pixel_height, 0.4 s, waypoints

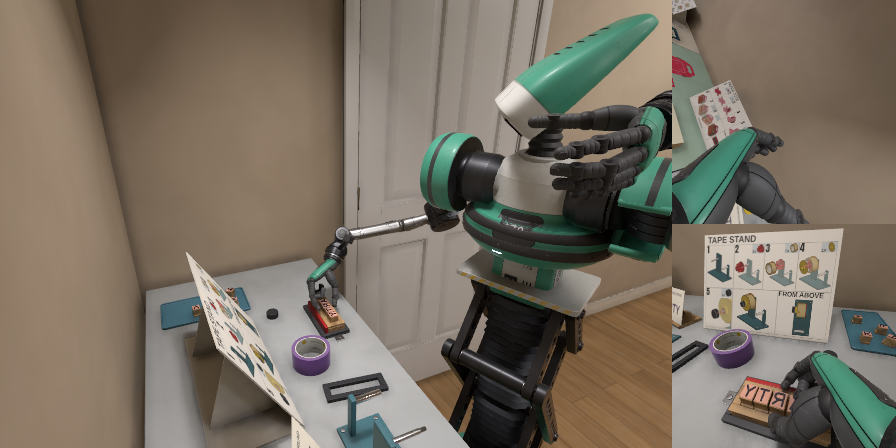R -35 668 1013, 22 80 -56, -93 -1 -37, 21, tips 15 22 124, 15 72 125, 7 43 73, -10 41 63, -22 40 57. L 246 84 463, -98 9 20, 18 -18 97, 96, tips 15 12 123, 21 -106 124, 4 -106 125, -13 -107 122, -28 -104 102. Base. Camera 718, 0 38 93, 100 1 0

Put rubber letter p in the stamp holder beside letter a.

R313289092499523500501t500500500i500500500m499500501r500500502l501500502 L550138634500500500500 B500500499
